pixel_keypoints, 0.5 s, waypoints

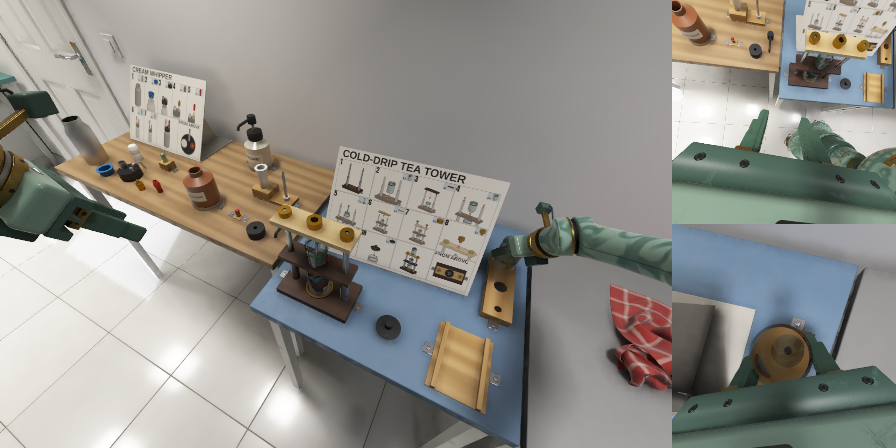R 464 77 767, -3 25 97, 100 -4 4, 57. L -287 1 382, 29 32 90, 82 40 -41, 42. Base. Head -4 45. Camera 662, 0 -70 -71

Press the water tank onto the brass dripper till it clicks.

R709517462662532468686530468 L169440500 B500500500 E501500
